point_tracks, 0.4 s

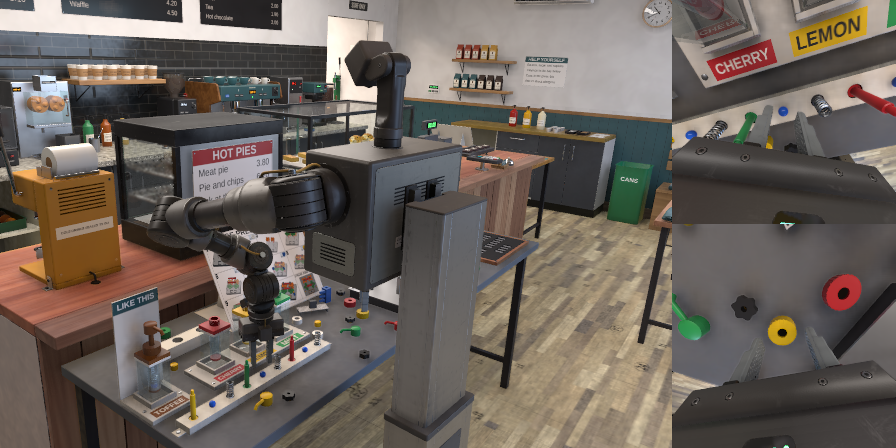R 93 270 1908, -3 96 29, -6 -29 96, 58. L -200 362 1503, -4 95 30, 92 -9 39, 32. Base. Camera 856, 3 -96 -29
0: (364.3, 269.7, 1.873)
1: (363.7, 307.6, 1.871)
2: (361.3, 297.9, 1.945)
10: (260.2, 317.7, 1.468)
11: (269.6, 356.5, 1.513)
12: (251.0, 360.0, 1.493)
base: (0.000, 0.000, 0.000)

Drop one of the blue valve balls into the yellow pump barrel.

10: (260.3, 319.4, 1.470)
11: (269.7, 358.2, 1.515)
12: (251.1, 361.7, 1.495)
